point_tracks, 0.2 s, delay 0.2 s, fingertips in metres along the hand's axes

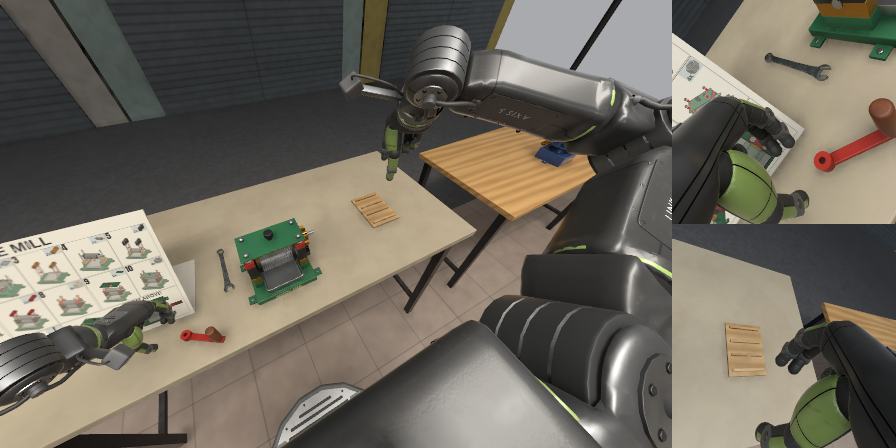R 115 -129 483, -1 68 74, 11 -73 67, 58, tips 15 10 124, 24 83 125, 6 83 125, -10 41 66, -21 39 59. L -399 246 507, 0 69 73, 0 73 -69, 42, tips 15 -18 124, 24 -75 125, 6 -75 125, -10 -40 66, -21 -39 59. Base. Head -28 47. Camera 1423, 0 -68 -73
0: (400.7, 103.6, 0.395)
1: (389.2, 173.6, 0.457)
2: (387.6, 153.6, 0.509)
3 thumb: (0.015, 0.010, 0.124)
4 index: (0.024, 0.083, 0.125)
5 middle: (0.006, 0.083, 0.125)
6 ring: (-0.010, 0.041, 0.066)
7 little: (-0.021, 0.039, 0.059)
10: (121.8, 310.4, 0.420)
11: (150.9, 347.0, 0.485)
12: (165.9, 317.8, 0.528)
13 thumb: (0.015, -0.018, 0.124)
14 index: (0.024, -0.075, 0.125)
15 middle: (0.006, -0.075, 0.125)
16 ring: (-0.010, -0.040, 0.066)
17 little: (-0.021, -0.039, 0.059)
base: (0.000, 0.000, 0.000)
head: (-0.488, 0.820)

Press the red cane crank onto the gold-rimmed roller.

0: (401.0, 103.7, 0.394)
1: (389.5, 173.6, 0.457)
2: (387.8, 153.7, 0.509)
3 thumb: (0.015, 0.011, 0.124)
4 index: (0.024, 0.084, 0.126)
5 middle: (0.006, 0.084, 0.125)
10: (133.5, 312.6, 0.438)
11: (159.3, 347.0, 0.505)
12: (175.1, 319.1, 0.546)
14 index: (0.023, -0.076, 0.125)
